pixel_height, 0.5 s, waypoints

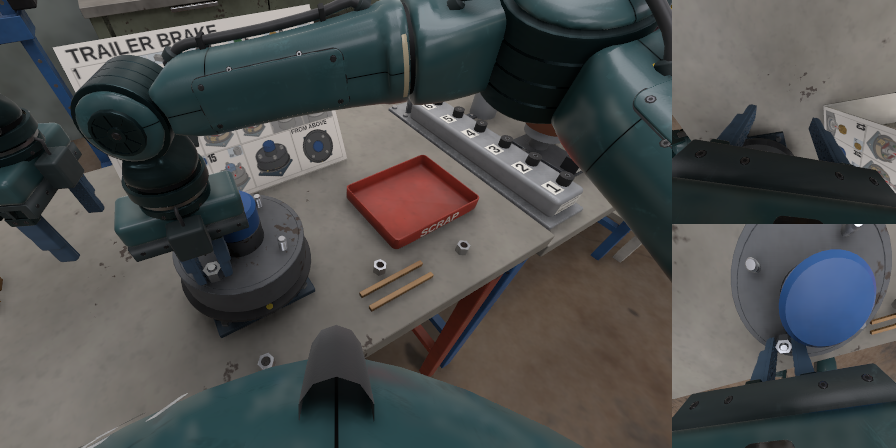R -151 335 224, 0 100 -2, 91 0 41, 21. L -337 323 282, 0 100 0, -10 0 99, 74. Base. Camera 450, 0 75 66, 100 0 0

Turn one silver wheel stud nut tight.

R211268115501626499492 L079226127 B500500500
